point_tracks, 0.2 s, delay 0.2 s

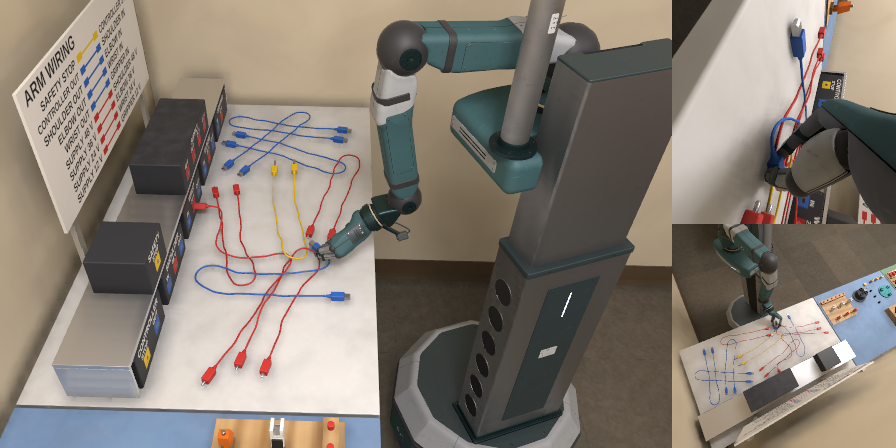R -32 62 1440, -63 22 74, -55 55 -63, 3, tips 15 34 124, 16 60 125, 6 43 68. Base. Camera 1814, 1 -75 -66
0: (354.6, 239.0, 1.351)
1: (324.0, 246.6, 1.447)
2: (318.6, 252.1, 1.433)
3: (0.015, 0.034, 0.124)
4: (0.016, 0.060, 0.125)
5: (0.006, 0.043, 0.068)
base: (0.000, 0.000, 0.000)

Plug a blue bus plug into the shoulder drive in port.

0: (355.5, 225.7, 1.324)
1: (324.1, 234.9, 1.420)
2: (319.2, 239.8, 1.407)
3: (0.019, 0.066, 0.109)
4: (0.021, 0.029, 0.109)
5: (0.006, 0.044, 0.064)
